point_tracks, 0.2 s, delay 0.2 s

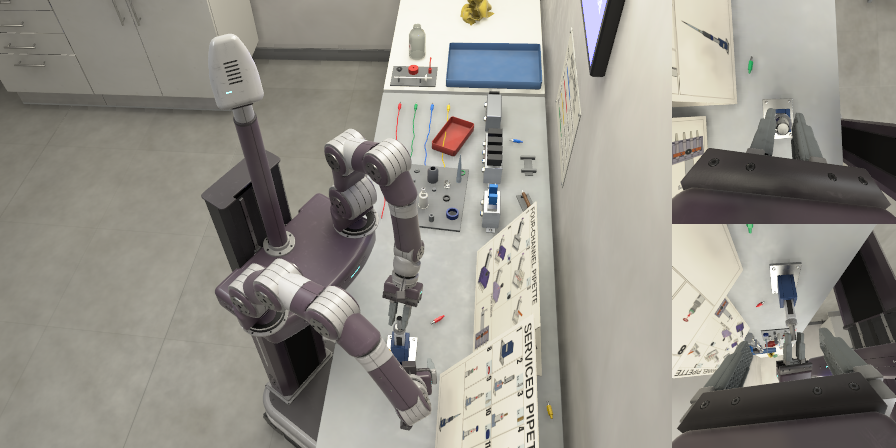R 180 354 1584, 7 -16 98, -99 7 8, 94. L 169 263 1728, -8 90 43, -92 -23 31, 26. Base. Camera 1707, -10 -64 -76
0: (409.7, 385.4, 1.466)
1: (430.7, 364.4, 1.579)
2: (384.6, 366.8, 1.589)
10: (403.0, 282.3, 1.677)
11: (389.5, 318.0, 1.735)
12: (405.6, 322.7, 1.721)
base: (0.000, 0.000, 0.000)

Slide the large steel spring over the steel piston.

0: (409.7, 385.3, 1.466)
1: (430.7, 364.3, 1.579)
2: (384.5, 366.8, 1.589)
10: (404.0, 279.0, 1.678)
11: (390.5, 314.9, 1.736)
12: (406.6, 319.6, 1.722)
